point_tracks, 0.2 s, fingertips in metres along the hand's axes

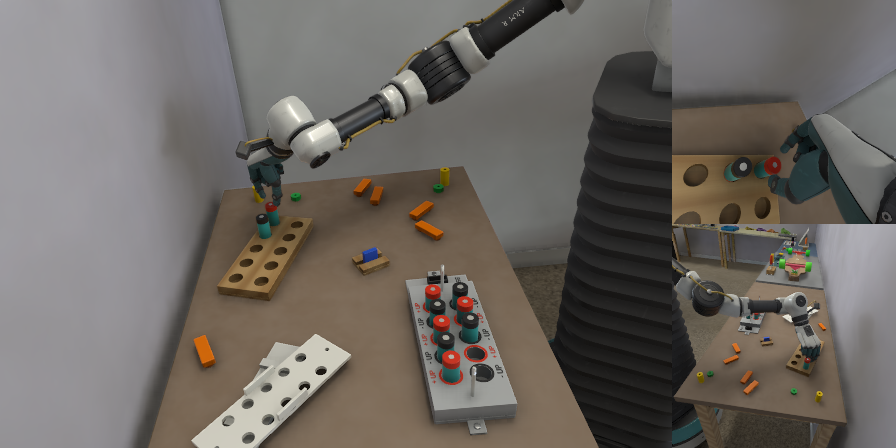R -145 -60 1169, 10 83 55, -67 -35 65, 20, tips 15 22 124, 15 72 125, 6 44 74, -10 40 66, -22 39 59. Base. Camera 667, -10 -83 -55
0: (258.0, 144.9, 1.103)
1: (273.7, 198.4, 1.156)
2: (262.6, 192.5, 1.182)
3 thumb: (0.015, 0.022, 0.124)
4 index: (0.015, 0.072, 0.125)
5 middle: (0.006, 0.044, 0.074)
6 ring: (-0.010, 0.040, 0.066)
7 little: (-0.022, 0.039, 0.059)
base: (0.000, 0.000, 0.000)

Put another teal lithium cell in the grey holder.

0: (259.7, 153.3, 1.112)
1: (275.2, 206.0, 1.164)
2: (264.0, 200.0, 1.191)
4 index: (0.015, 0.071, 0.125)
7 little: (-0.021, 0.039, 0.059)
